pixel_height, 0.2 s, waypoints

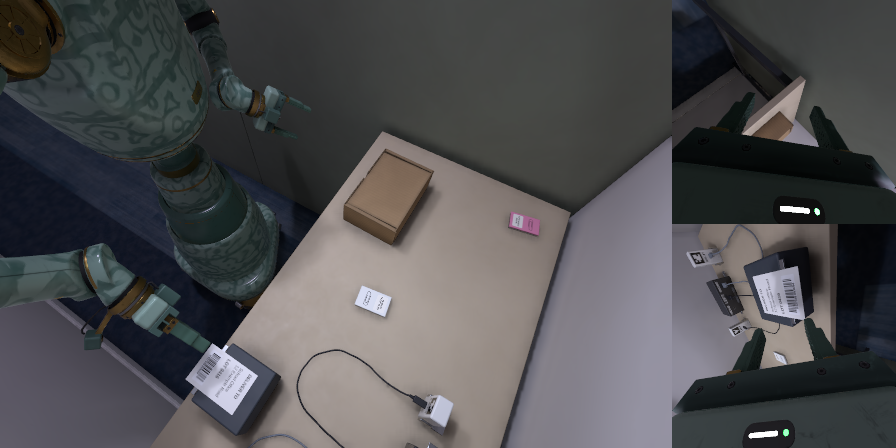R -254 636 112, 61 70 -37, -60 71 36, 55. L -101 687 723, 81 57 12, 48 -77 42, 77. Base. Camera 765, 0 87 49, 100 -1 0

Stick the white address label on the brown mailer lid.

R193341129497500497490 B500500500
